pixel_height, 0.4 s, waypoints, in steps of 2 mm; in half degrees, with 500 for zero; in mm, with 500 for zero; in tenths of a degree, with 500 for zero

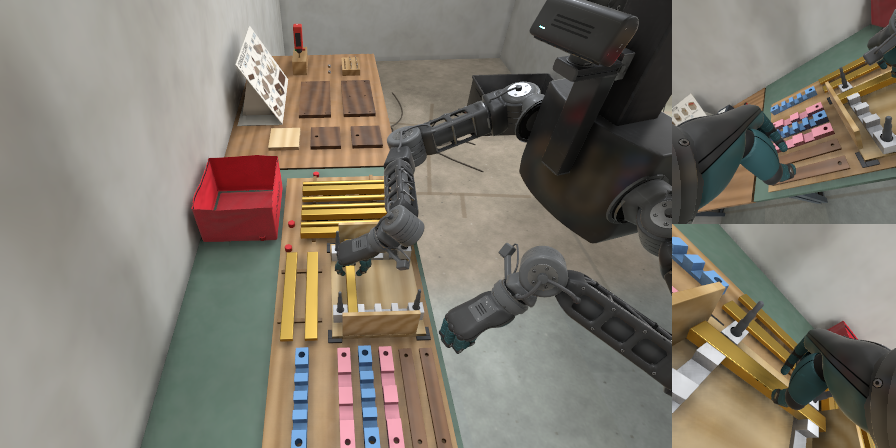R 27 837 663, -5 98 19, -100 -5 -3, 15, tips 15 26 124, 15 68 125, 7 45 63, -10 43 55. L 230 727 406, 0 100 0, 96 0 28, 12, tips 15 -28 124, 15 -66 125, 6 -44 74, -10 -40 66. Base. Camera 1698, -1 70 71, 100 1 0

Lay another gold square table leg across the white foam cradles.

R350246468500477500501t500499500i500500500m500498509r500498508 L457338485t500500500i500501500m500500500r500500500 B500500500
